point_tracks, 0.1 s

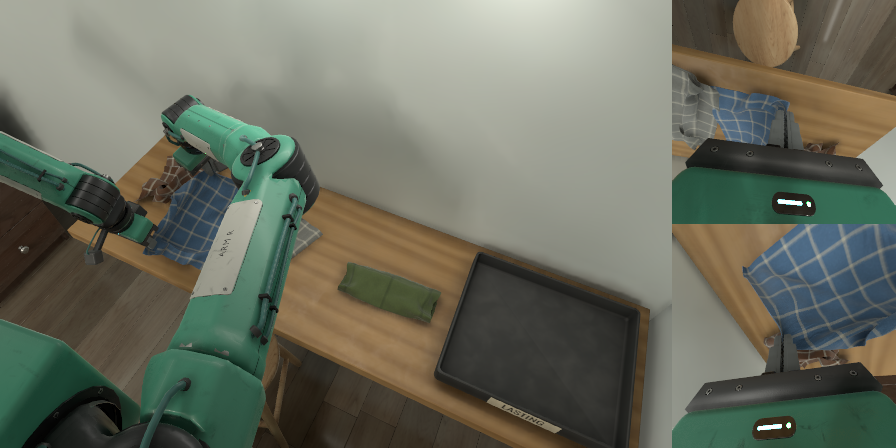R -300 -131 1099, -2 37 93, -60 74 -31, 2. L -415 41 1021, 11 41 90, -91 -32 26, 2. Base. Camera 927, 0 -60 -80
0: (196.5, 141.4, 0.987)
1: (212.5, 164.8, 1.102)
2: (206.2, 171.3, 1.096)
10: (118.6, 218.6, 0.913)
11: (143.7, 239.7, 1.024)
12: (151.8, 243.0, 1.018)
base: (0.000, 0.000, 0.000)

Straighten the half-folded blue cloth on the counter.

0: (197.6, 140.8, 0.989)
1: (214.0, 163.8, 1.104)
2: (208.4, 169.8, 1.098)
10: (118.2, 218.6, 0.912)
11: (143.8, 239.9, 1.023)
12: (151.0, 242.9, 1.018)
